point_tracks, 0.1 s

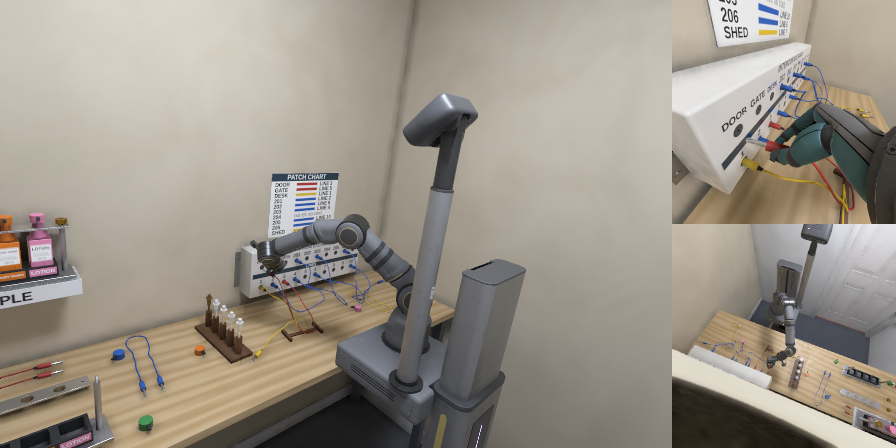R -247 185 1457, -49 60 63, 74 -10 67, 2, tips 10 28 105, 13 49 106, 5 37 53. Base. Camera 777, 11 -96 -26
0: (282.7, 254.3, 1.381)
1: (267.5, 272.2, 1.449)
2: (272.5, 271.2, 1.464)
3: (0.010, 0.028, 0.105)
4: (0.013, 0.049, 0.106)
5: (0.005, 0.037, 0.053)
base: (0.000, 0.000, 0.000)

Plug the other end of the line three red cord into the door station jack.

0: (280.8, 253.2, 1.381)
1: (266.9, 271.3, 1.452)
2: (271.5, 270.5, 1.465)
3: (0.012, 0.041, 0.102)
4: (0.015, 0.038, 0.102)
5: (0.005, 0.037, 0.054)
